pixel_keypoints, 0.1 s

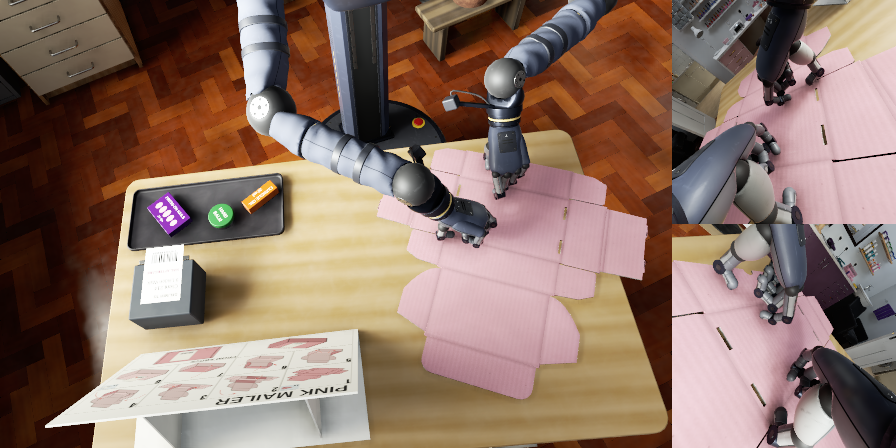R 257 27 1018, 11 60 79, 99 -9 -7, 22, tips 16 22 106, 17 72 105, 6 44 70, -10 40 63, -21 39 56. L 329 -90 1066, 11 45 89, -8 -88 46, 29, tips 16 -17 107, 16 -78 108, 6 -44 74, -10 -40 66, -21 -39 60. Camera 943, -10 -44 -89

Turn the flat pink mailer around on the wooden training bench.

R631461492613519493638516493t500498501i499502502m500500497r500501497l501501498 L668383490655417492660450489t502502500i499501500m500500500r500500500l500500499
